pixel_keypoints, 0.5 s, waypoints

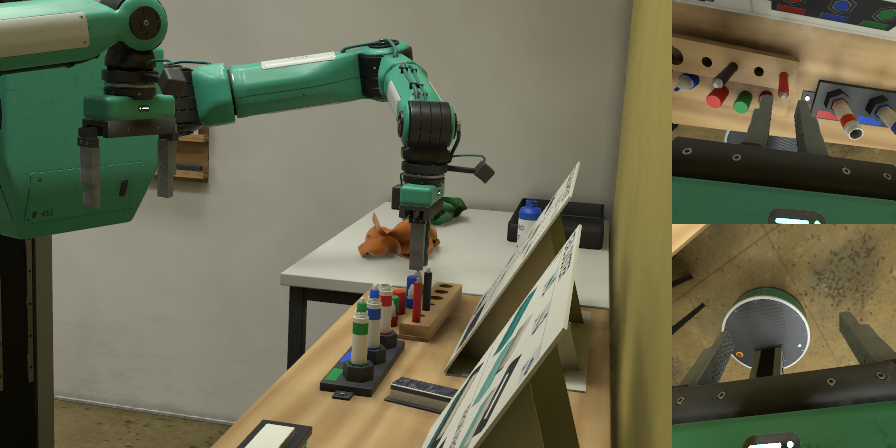R -257 -39 1210, -4 98 19, -58 13 -80, 110. L 128 55 1496, -4 98 19, -29 17 -94, 24. Base. Camera 453, 4 -98 -19

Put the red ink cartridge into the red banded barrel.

R295308500 L586469504578588505584579504 B500500500
